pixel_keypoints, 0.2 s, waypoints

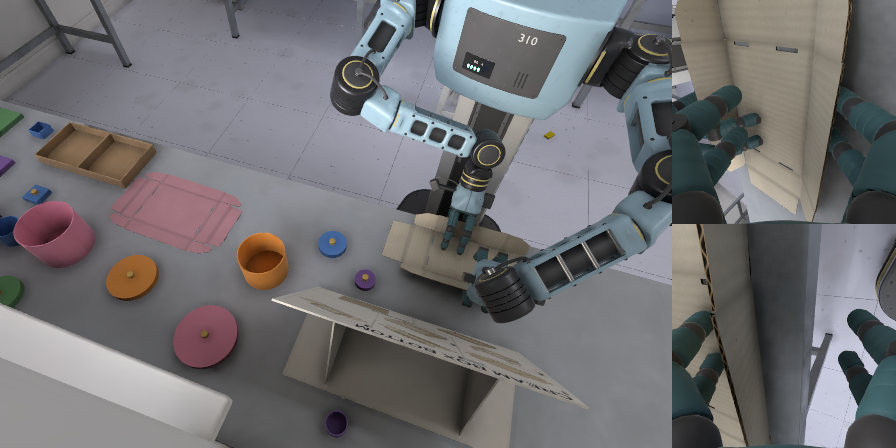R 285 25 941, -13 83 55, 33 -49 81, 95, tips 19 -57 130, 19 54 131, -19 54 132, -19 -57 130. L 301 111 812, 21 2 98, -28 96 4, 61, tips 18 39 131, 19 -38 131, -19 -38 131, -19 39 131. Base. Camera 781, -1 -57 -82

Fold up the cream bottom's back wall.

R632452504614533512618501498t500506501i500500500m500500500r500505502 L657574493640591494652539494t500499500i500501500m500500500r500499500 B500500500
